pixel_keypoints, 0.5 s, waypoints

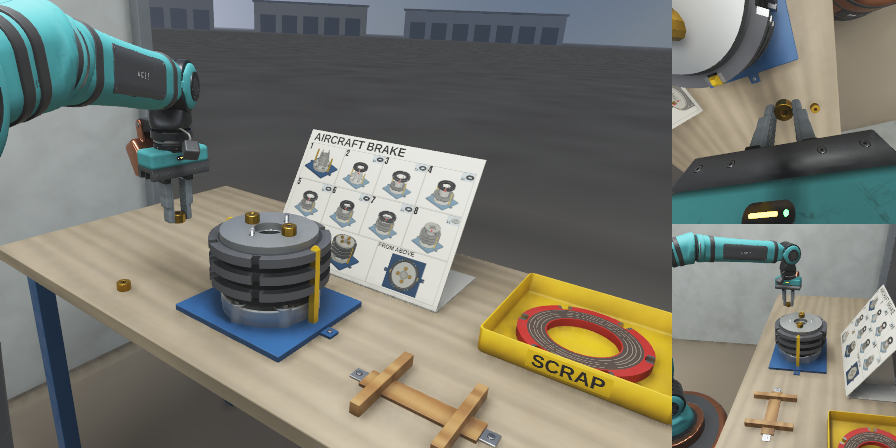R -283 -19 924, -4 93 35, -65 24 -72, 23. Camera 482, 4 -94 -35

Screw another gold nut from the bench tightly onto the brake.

R401357485402455479404460493
